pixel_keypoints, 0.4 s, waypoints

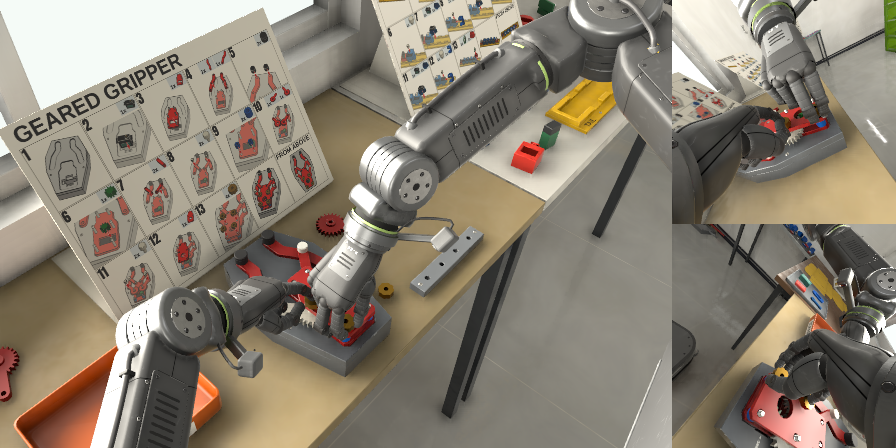R 13 122 747, 0 68 73, -68 54 -50, 12, tips 21 28 104, 19 52 105, 5 53 105, -8 35 47, -18 35 43. L -61 132 753, 31 59 75, -40 79 -46, 0, tips 27 -65 79, 23 -92 102, 4 -33 53, -8 -32 49, -19 -32 46. Base. Camera 701, 1 -69 -72

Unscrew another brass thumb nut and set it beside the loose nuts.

R510548501506633498510653501t494510497i500496499m500496498r500500500l501499500 L410583505446669504453649504t500500500i498507502m500500500r500500500l500500501 B500500500
